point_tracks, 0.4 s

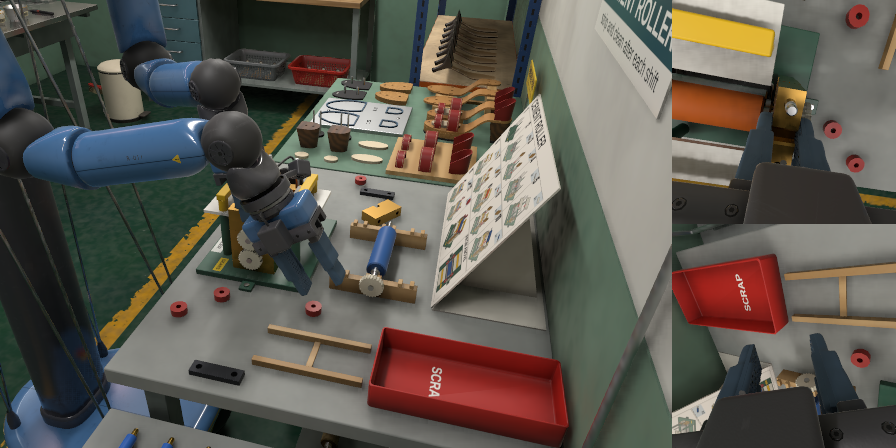R -23 76 758, 48 80 36, -85 31 44, 46. L -145 -24 941, 18 85 49, -24 52 -82, 22. Base. Camera 1467, 3 -84 -54
0: (274.1, 207.6, 0.715)
1: (338.9, 270.8, 0.744)
2: (299.4, 283.3, 0.773)
10: (232.5, 145.2, 0.883)
11: (246.6, 215.4, 0.924)
12: (255.4, 203.3, 0.959)
base: (0.000, 0.000, 0.000)

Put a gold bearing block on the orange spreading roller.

0: (235.3, 248.7, 0.714)
1: (296.2, 319.4, 0.754)
2: (225.0, 319.1, 0.789)
10: (231.8, 144.6, 0.882)
11: (244.7, 216.4, 0.919)
12: (255.8, 201.3, 0.962)
